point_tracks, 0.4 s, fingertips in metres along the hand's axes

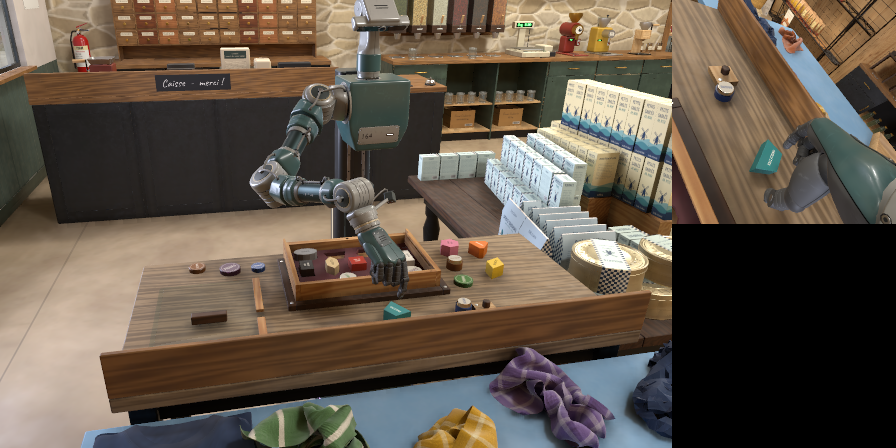R 118 141 1211, -1 91 41, 66 31 -68, 41, tips 15 8 125, 15 85 126, 6 43 74, -10 41 66, -21 39 59. Base. Camera 699, 1 -92 -40
0: (389.5, 237.4, 1.161)
1: (377.5, 279.5, 1.232)
2: (396.8, 290.1, 1.190)
3 thumb: (0.015, 0.008, 0.125)
4 index: (0.015, 0.085, 0.126)
5 middle: (0.006, 0.043, 0.074)
6 ring: (-0.010, 0.041, 0.066)
7 little: (-0.021, 0.039, 0.059)
base: (0.000, 0.000, 0.000)

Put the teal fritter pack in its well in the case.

0: (399.3, 247.1, 1.150)
1: (386.0, 289.6, 1.219)
2: (406.8, 299.9, 1.179)
